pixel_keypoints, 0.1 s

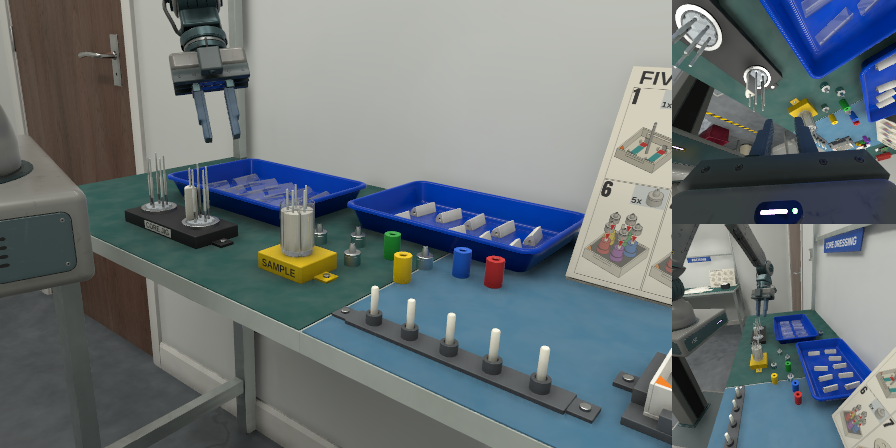R -169 -137 862, 22 96 -16, 95 -17 25, 30. Base. Camera 304, 2 -95 -31

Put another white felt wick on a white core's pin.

R420239486414362522446355506 B500500500
